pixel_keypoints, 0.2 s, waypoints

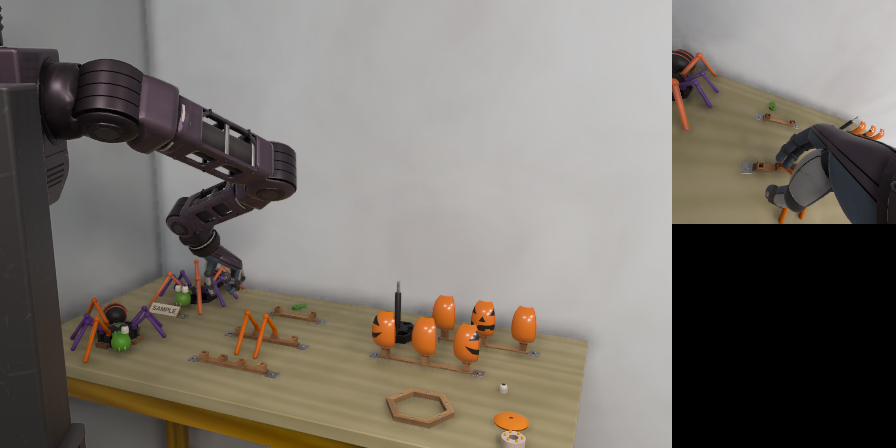R -246 141 1447, -13 94 31, 82 -7 57, 28, tips 12 19 104, 20 60 105, 6 60 105, -8 34 55, -18 33 50. Base. Camera 611, 0 -97 -24

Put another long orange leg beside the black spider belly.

R403518498384598497409597495t500499501r500500499l500500500
